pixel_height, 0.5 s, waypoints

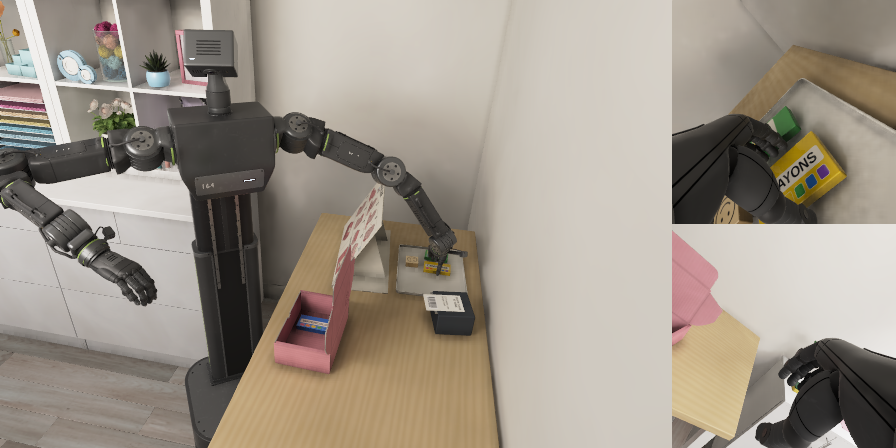R -399 643 785, 31 94 -13, 87 -33 -35, 50, tips 13 8 104, 18 70 105, 4 71 105, -10 71 102, -23 72 91. L 399 957 1380, -2 100 5, -21 5 -98, 66, tips 12 0 105, 18 -78 106, 3 -79 105, -10 -80 102, -23 -77 91. Base. Camera 979, 1 50 87, 100 -3 0

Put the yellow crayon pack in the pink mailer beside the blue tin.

R140295337500500500499t500500500i500500500r500500500 L437266019500500500493t500497500i500504500m500505500r500506500l500506501 B500500500
